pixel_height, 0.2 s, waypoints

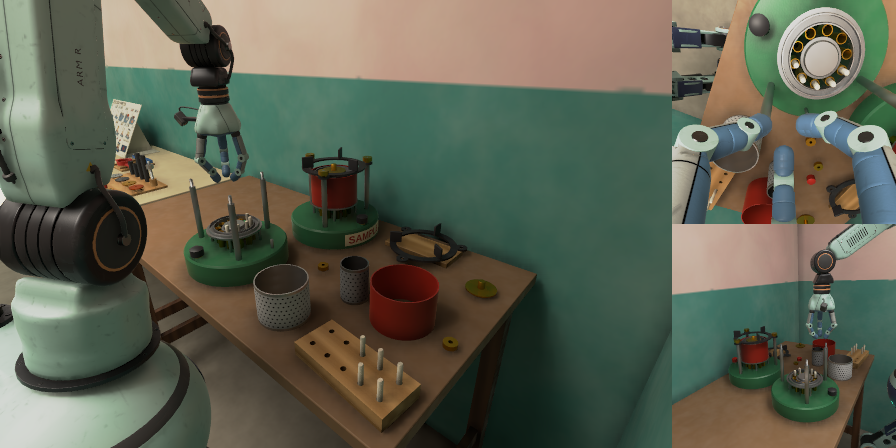R -246 246 788, 0 100 1, 73 -1 68, 24, tips 0 -20 147, 17 10 146, -17 10 147. Base. Camera 506, -1 43 90, 100 2 0

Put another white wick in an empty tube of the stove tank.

R237181253499495500500t500500500i500500500m500500500 B500500500
